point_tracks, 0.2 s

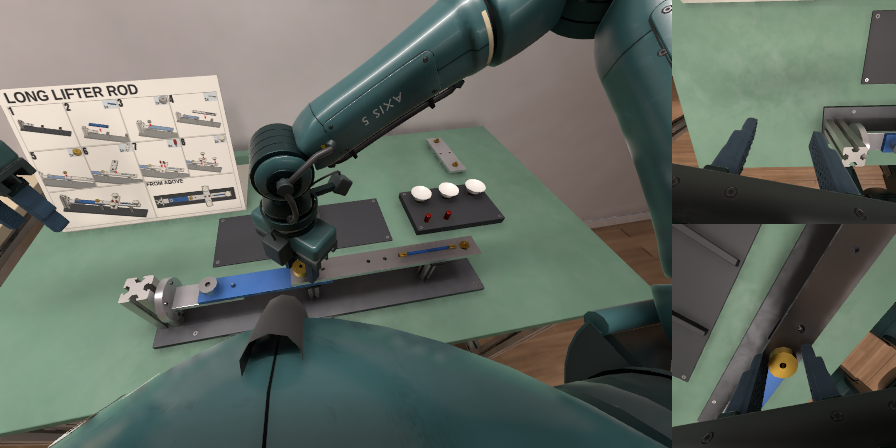R -56 71 426, 0 64 77, 82 44 -37, 37. L -429 -5 368, 0 64 77, 100 6 -4, 57. Base. Head -10 50. Camera 485, 0 -64 -77
0: (291.2, 218.5, 0.335)
1: (287.7, 258.0, 0.437)
2: (314.5, 275.4, 0.416)
10: (-68.7, 145.9, 0.276)
11: (58.0, 221.0, 0.366)
12: (6.8, 217.8, 0.370)
base: (0.000, 0.000, 0.000)
head: (-0.173, 0.873)

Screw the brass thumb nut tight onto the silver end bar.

0: (291.4, 218.3, 0.335)
1: (284.1, 264.0, 0.430)
2: (318.0, 268.4, 0.424)
10: (-69.0, 145.8, 0.276)
11: (57.7, 220.9, 0.366)
12: (6.5, 217.8, 0.370)
